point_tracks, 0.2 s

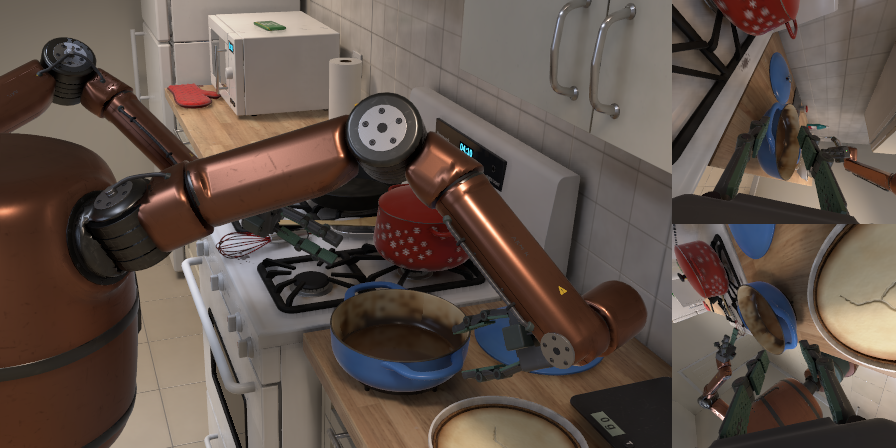R 205 190 1230, -50 28 82, 19 96 -22, 56. L -16 44 1588, 86 48 -17, 17 -59 -79, 52. Camera 1758, 1 -91 -41
0: (525.6, 335.4, 1.131)
1: (465.3, 323.9, 1.238)
2: (476.5, 373.9, 1.221)
10: (274.9, 216.4, 1.609)
11: (330.1, 235.0, 1.560)
12: (324.1, 256.1, 1.616)

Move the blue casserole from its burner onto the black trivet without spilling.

0: (531.5, 322.8, 1.115)
1: (467.4, 301.2, 1.225)
2: (483.9, 374.3, 1.202)
10: (270.2, 204.7, 1.602)
11: (326.8, 217.2, 1.537)
12: (318.0, 250.2, 1.624)
